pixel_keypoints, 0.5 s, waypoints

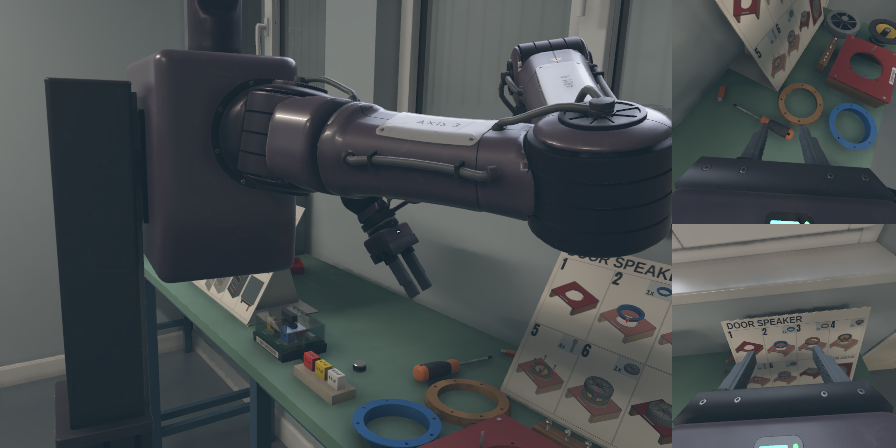R 389 -8 805, 65 54 54, 53 18 -83, 80. L 153 117 1052, 50 85 -16, -54 16 -83, 44. Base. Camera 498, 2 -98 -20

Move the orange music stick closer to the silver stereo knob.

R735415500741481498803498503 L622544581647628584658614580 B500500500
